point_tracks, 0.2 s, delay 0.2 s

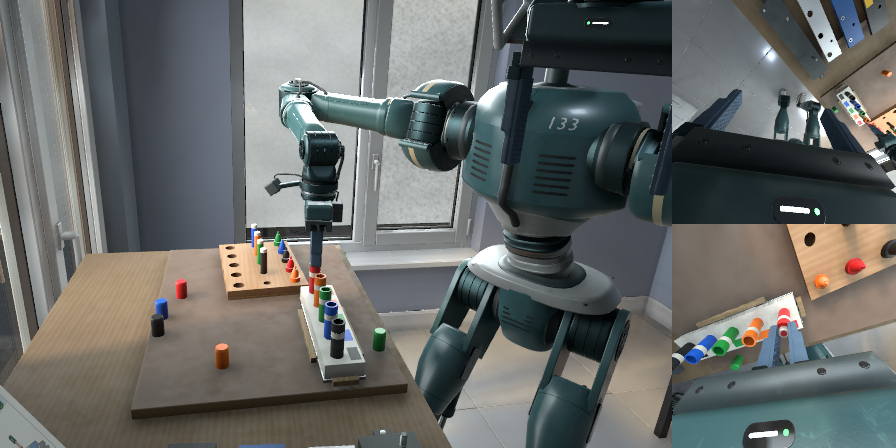R -38 64 976, -5 94 33, -8 -33 94, 13. L 202 -50 425, -5 94 33, -71 -27 65, 110. Base. Camera 509, 4 -94 -34
0: (317.3, 196.2, 0.937)
1: (315.1, 260.4, 0.961)
2: (314.4, 253.5, 0.992)
10: (612.3, 4.6, 0.385)
11: (506.4, 148.5, 0.467)
12: (668.8, 178.3, 0.383)
base: (0.000, 0.000, 0.000)

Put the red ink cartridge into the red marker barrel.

0: (317.2, 196.3, 0.937)
1: (315.2, 262.1, 0.953)
2: (314.2, 252.0, 0.999)
10: (612.2, 4.2, 0.385)
11: (506.3, 148.2, 0.467)
12: (668.7, 178.0, 0.383)
